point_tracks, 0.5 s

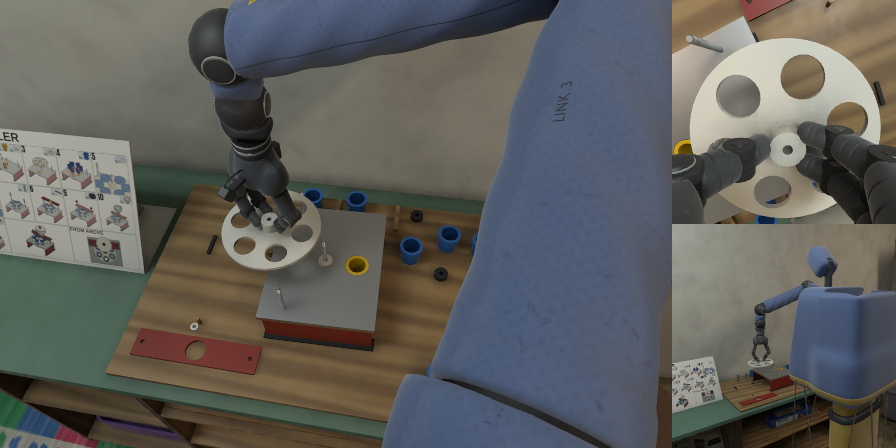R -121 -10 883, 4 60 80, -79 -47 39, 20, tips 0 -21 175, 15 21 177, -15 22 177. Camera 907, -4 -61 -79
0: (258.4, 172.6, 0.787)
1: (277.2, 222.6, 0.875)
2: (261.0, 212.5, 0.891)
3: (0.000, -0.021, 0.175)
4: (0.015, 0.021, 0.177)
5: (-0.015, 0.022, 0.177)

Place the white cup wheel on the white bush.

0: (309.7, 168.8, 0.749)
1: (321.8, 219.2, 0.840)
2: (309.0, 214.2, 0.848)
3: (0.000, -0.004, 0.168)
4: (0.015, 0.007, 0.172)
5: (-0.015, 0.007, 0.172)
